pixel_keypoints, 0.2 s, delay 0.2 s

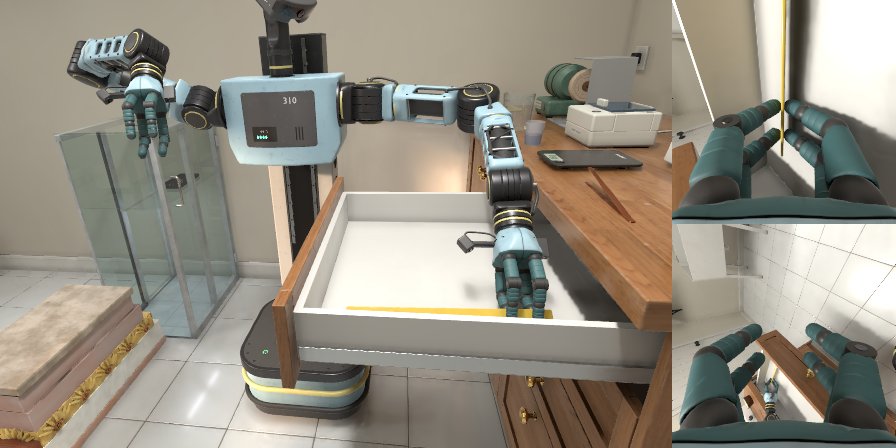R -353 -155 775, 17 91 -37, -11 39 92, 44, tips 19 -30 131, 19 30 131, -19 31 131, -19 -31 131. L 284 136 630, -8 91 -41, 13 42 90, 2, tips 19 7 132, 19 -11 131, -19 -11 131, -19 7 130. Camera 553, -5 -92 -39

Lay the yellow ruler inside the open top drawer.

R312299501t500500500i500500500m500500500r500500500 L677460498679574528691554465t500523500i500480500m500480500r500523500
